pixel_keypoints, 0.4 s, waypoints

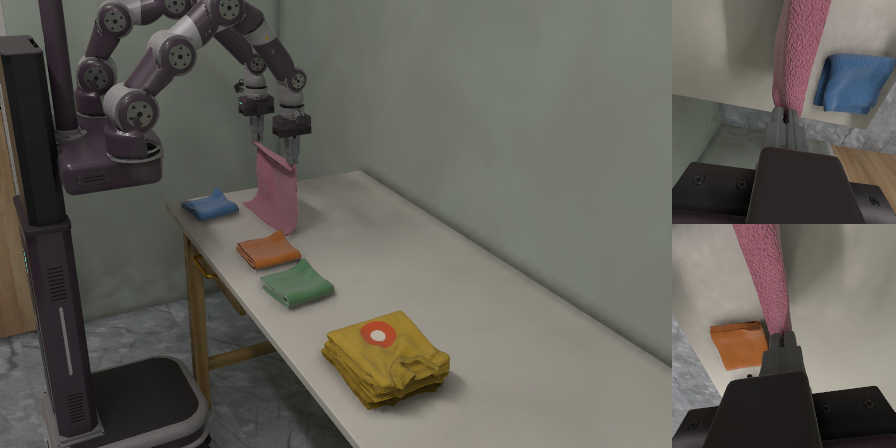R -120 -178 1927, -2 90 43, 87 -20 45, 3. L -236 -262 2104, -3 91 42, -87 19 -46, 4. Base. Camera 1648, 3 -91 -42

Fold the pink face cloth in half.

R465351513465413515469412513 L429321513427380512436377514
